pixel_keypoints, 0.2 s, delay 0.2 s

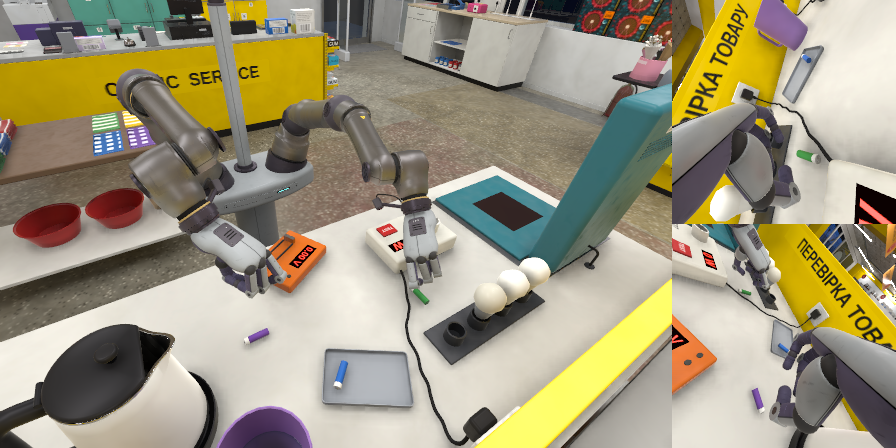R -155 122 593, -2 84 54, 93 21 -29, 7, tips 17 31 113, 25 71 115, 5 36 98, -11 31 88. L 199 122 713, 37 82 45, 21 -54 81, 14, tips 17 -26 114, 25 -77 114, 6 -36 98, -11 -31 88. Camera 600, 2 -77 -64

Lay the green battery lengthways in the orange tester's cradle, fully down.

R363503479381563522392567527t500500500i500500500m500500500r500500500 L576529502591583503591602495t500500500i500500500m500500500r500500500
